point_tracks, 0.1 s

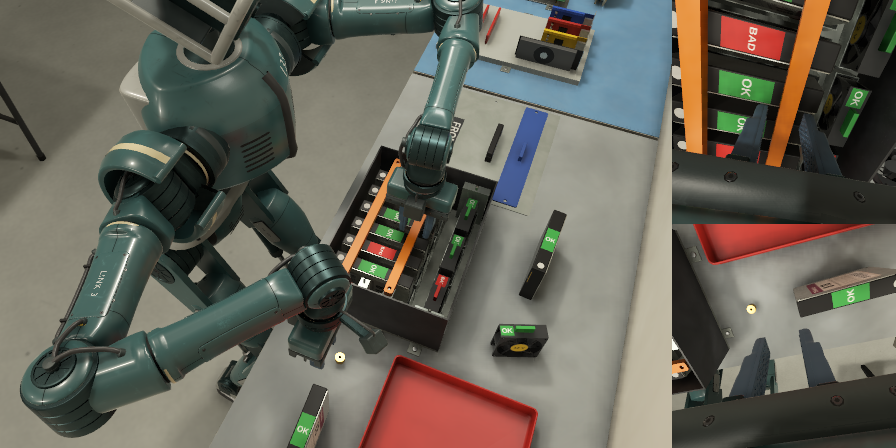R -19 184 884, 1 58 81, -39 75 -54, 32. L 145 6 1096, 1 59 81, 92 32 -24, 34. Base. Camera 1017, -1 -58 -81
0: (319.9, 309.8, 0.787)
1: (329.0, 333.1, 0.898)
2: (314.8, 363.2, 0.870)
10: (421.6, 184.2, 0.999)
11: (428.5, 231.1, 1.090)
12: (400.5, 221.5, 1.103)
base: (0.000, 0.000, 0.000)

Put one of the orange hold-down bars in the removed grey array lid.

10: (421.6, 184.1, 0.999)
11: (419.6, 228.0, 1.094)
12: (409.2, 224.4, 1.098)
